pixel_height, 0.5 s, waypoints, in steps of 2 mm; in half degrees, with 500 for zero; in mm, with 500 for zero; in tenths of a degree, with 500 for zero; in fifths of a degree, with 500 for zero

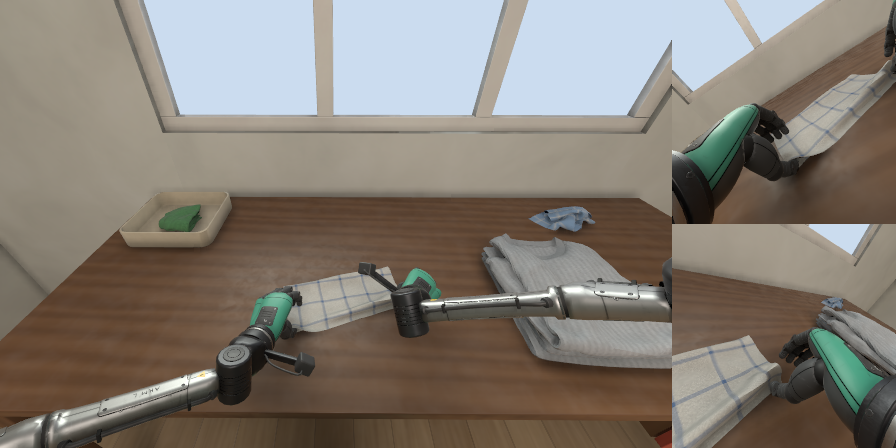R 163 528 439, -9 91 40, 67 -25 70, 40, tips 15 19 125, 21 74 125, 4 74 125, -12 74 122, -28 77 109. L -93 536 382, 19 85 48, -6 50 -86, 44, tips 14 -15 125, 21 -74 125, 4 -74 126, -13 -74 122, -28 -76 109. Base. Head 0 32. Camera 1367, 0 59 81, 100 0 0

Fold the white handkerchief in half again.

R413283439495482497501t500499499i500501500m500500500r500500500l500500500 L289312430493507506497t500496499i500501500m500500500r500499500l500500500 B500500500
